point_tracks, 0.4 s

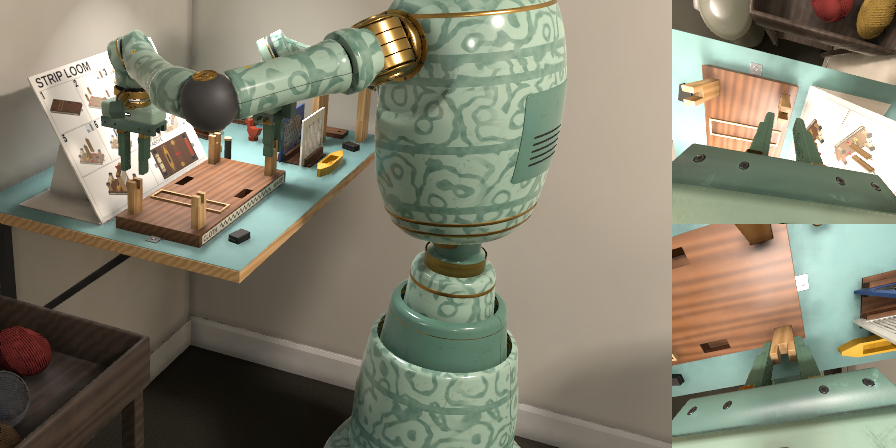R -137 -162 1967, -8 91 41, 35 -36 86, 29. L -377 -109 1718, -7 91 40, -93 -21 30, 27. Base. Camera 741, 7 -91 -40
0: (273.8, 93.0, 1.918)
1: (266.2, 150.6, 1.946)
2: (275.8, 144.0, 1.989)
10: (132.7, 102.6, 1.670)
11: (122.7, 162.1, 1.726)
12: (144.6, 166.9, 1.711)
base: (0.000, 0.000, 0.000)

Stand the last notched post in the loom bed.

0: (273.5, 97.9, 1.923)
1: (266.9, 154.6, 1.955)
2: (274.5, 149.2, 1.989)
10: (132.8, 102.7, 1.671)
11: (122.7, 162.3, 1.726)
12: (144.6, 167.1, 1.712)
base: (0.000, 0.000, -0.001)
